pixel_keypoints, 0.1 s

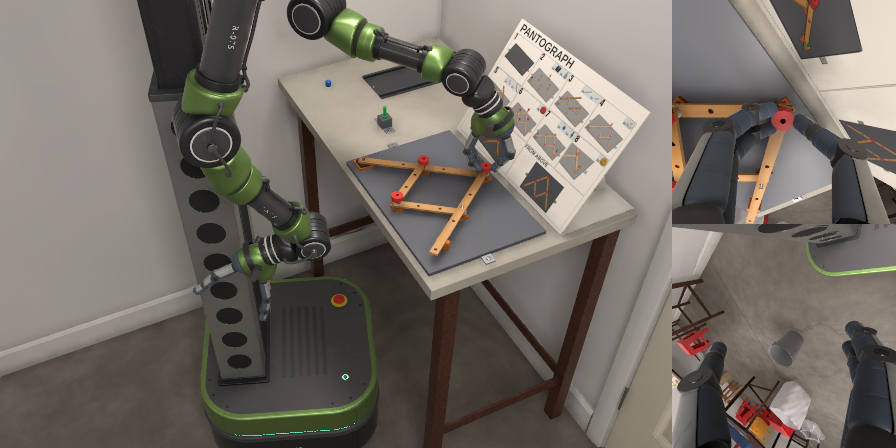R -219 161 1519, -48 73 49, 87 36 33, 126, tips 0 -75 146, 12 74 147, -12 74 147. L 336 -133 1601, 4 72 69, 95 20 -26, 16, tips 0 18 145, 12 -15 146, -12 -14 146. Base. Camera 1869, -4 -73 -69

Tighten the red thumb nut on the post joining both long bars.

R420553500364595500427628500 L655344500653411501645409498t500490496i500509497m500507498 B500500500
